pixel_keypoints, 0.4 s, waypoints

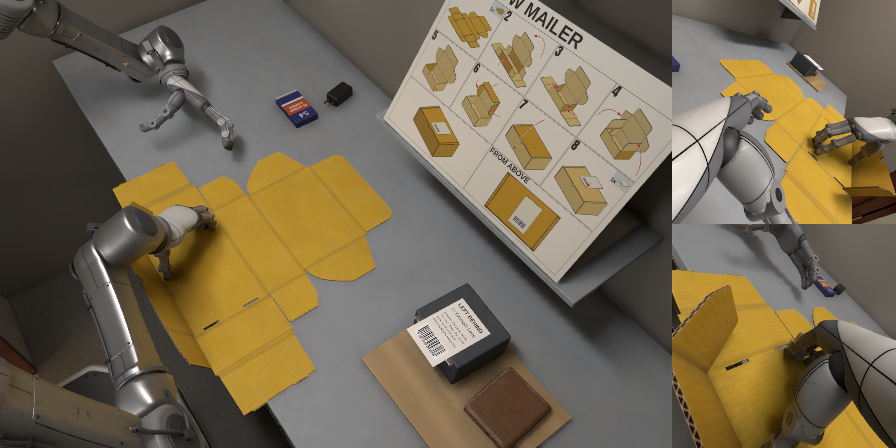R -300 46 1162, -2 56 83, 42 -75 52, 104, tips 9 -12 131, 25 115 134, 6 115 134, -11 116 130. L -324 -173 1254, -23 95 -21, -97 -23 2, 104, tips 6 39 115, 25 -142 112, 7 -143 112, -12 -143 108. Base. Camera 1772, -2 -58 -81

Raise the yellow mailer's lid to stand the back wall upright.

R335482502330572501364499502t500500500i500500500m500500500r500500500 L364317531321375510378393513t500500500i500500500m500499500 B500500500
